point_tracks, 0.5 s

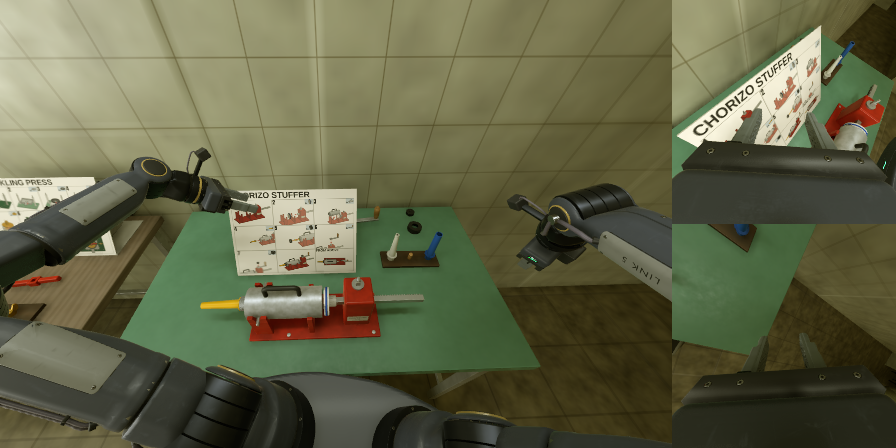R 453 74 538, 34 42 84, 74 -68 4, 44. L -246 -59 657, 66 16 74, 59 50 -64, 62. Base. Head 8 46. Camera 731, 0 -69 -72
0: (555.4, 235.7, 0.437)
1: (521.9, 264.7, 0.537)
2: (541.4, 245.6, 0.540)
10: (201.1, 190.4, 0.568)
11: (252.6, 208.5, 0.630)
12: (242.2, 195.6, 0.683)
base: (0.000, 0.000, 0.000)
head: (0.148, 0.802)

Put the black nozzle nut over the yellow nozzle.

0: (556.8, 236.0, 0.438)
1: (522.8, 264.9, 0.538)
2: (542.4, 245.9, 0.541)
10: (202.3, 190.1, 0.567)
11: (253.6, 208.4, 0.630)
12: (243.2, 195.4, 0.682)
base: (-0.010, -0.125, -0.212)
head: (0.146, 0.802)
